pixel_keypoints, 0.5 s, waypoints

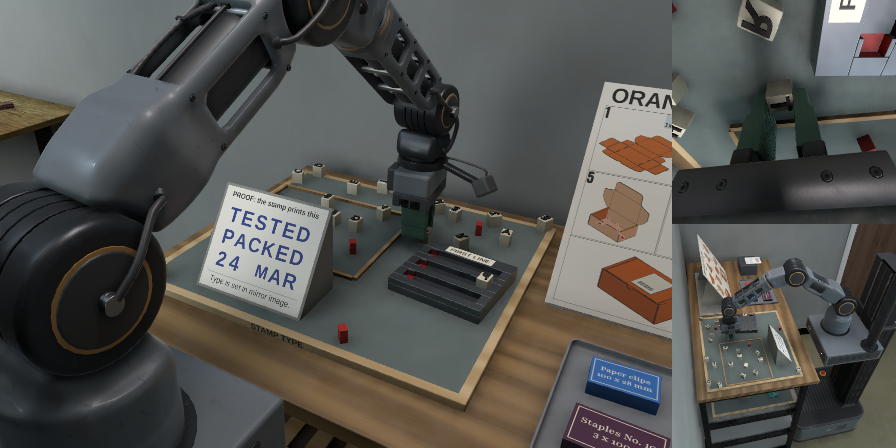R 125 3 910, -1 88 47, -44 42 -80, 19. Base. Camera 469, 0 -88 -47

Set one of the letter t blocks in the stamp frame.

R589360476588468475578480481 B500500500
